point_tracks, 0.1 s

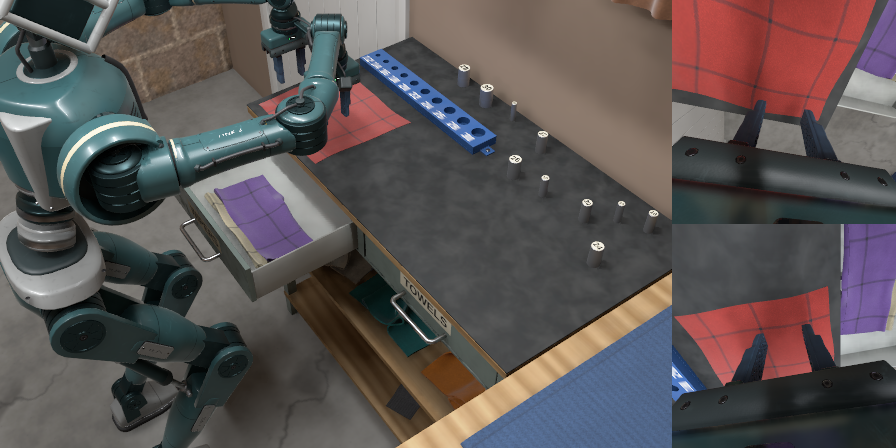R -3 -238 1655, 5 71 71, -84 42 -36, 44. L -105 -352 1780, 5 71 70, -84 41 -35, 44. Base. Camera 1884, -6 -70 -71
0: (330.5, 66.6, 1.571)
1: (345.7, 108.3, 1.667)
2: (321.0, 119.1, 1.644)
10: (285.2, 26.7, 1.696)
11: (278.1, 77.1, 1.769)
12: (301.8, 67.9, 1.792)
base: (0.000, 0.000, 0.000)

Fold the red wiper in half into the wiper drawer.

0: (341.7, 62.2, 1.589)
1: (356.5, 103.4, 1.685)
2: (332.2, 114.2, 1.663)
10: (296.3, 23.0, 1.713)
11: (289.0, 73.0, 1.786)
12: (312.4, 63.7, 1.809)
